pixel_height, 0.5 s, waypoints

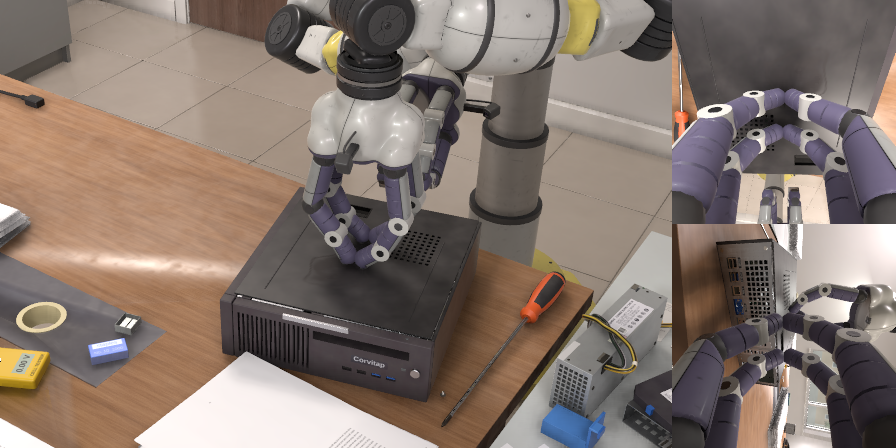R 124 810 1385, -29 20 -93, -6 -98 -20, 0, tips 29 -12 232, 29 9 233, -29 10 232, -29 -11 232. L 56 812 1194, 0 100 -1, -95 1 32, 0, tips 29 12 234, 29 -10 234, -29 -12 234, -29 10 234. Camera 930, 1 55 84, 100 -2 0

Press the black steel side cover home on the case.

R403171120t500520490i500472484m500472485r500528485 L365245113501500500500t500471485i500541476m500542477r500458476
